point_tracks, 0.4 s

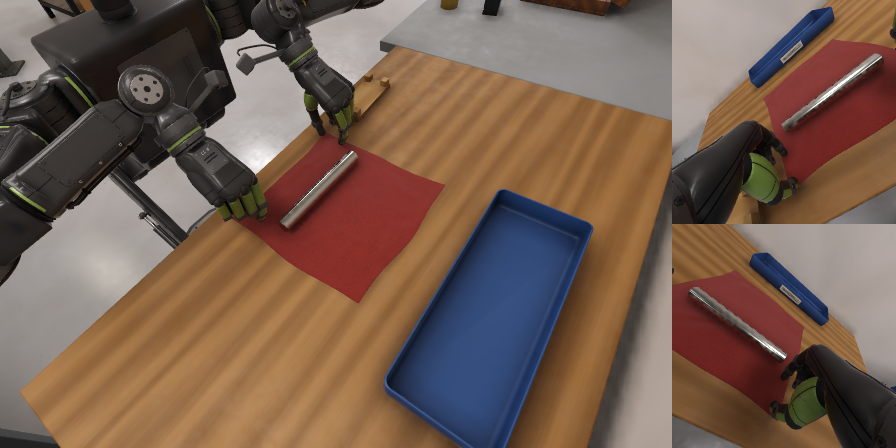R -146 -24 615, 11 60 79, 79 43 -44, 20, tips 15 22 124, 15 71 125, 6 43 75, -10 40 66, -21 39 60. L -9 -177 722, 10 59 80, -79 -44 42, 20, tips 15 -22 124, 16 -72 126, 6 -44 74, -10 -40 66, -22 -39 60. Base. Camera 1376, -8 -59 -81
0: (222.9, 155.2, 0.520)
1: (240.2, 203.8, 0.624)
2: (256.3, 213.4, 0.607)
3: (0.015, 0.022, 0.124)
4: (0.015, 0.071, 0.125)
5: (0.006, 0.043, 0.075)
6: (-0.010, 0.040, 0.066)
7: (-0.021, 0.039, 0.060)
10: (322.6, 78.3, 0.625)
11: (322.4, 130.0, 0.730)
12: (338.4, 136.9, 0.713)
13: (0.015, -0.022, 0.124)
14: (0.016, -0.072, 0.126)
15: (0.006, -0.044, 0.074)
16: (-0.010, -0.040, 0.066)
17: (-0.022, -0.039, 0.060)
base: (0.000, 0.000, 0.000)

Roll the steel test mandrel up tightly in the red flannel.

0: (225.2, 162.0, 0.532)
1: (241.8, 208.5, 0.636)
2: (257.9, 218.2, 0.618)
3: (0.015, 0.022, 0.125)
6: (-0.010, 0.040, 0.067)
10: (322.6, 85.5, 0.638)
11: (322.4, 135.4, 0.742)
12: (337.9, 142.3, 0.725)
13: (0.015, -0.022, 0.125)
14: (0.015, -0.072, 0.126)
15: (0.006, -0.044, 0.075)
16: (-0.010, -0.041, 0.067)
17: (-0.021, -0.039, 0.060)
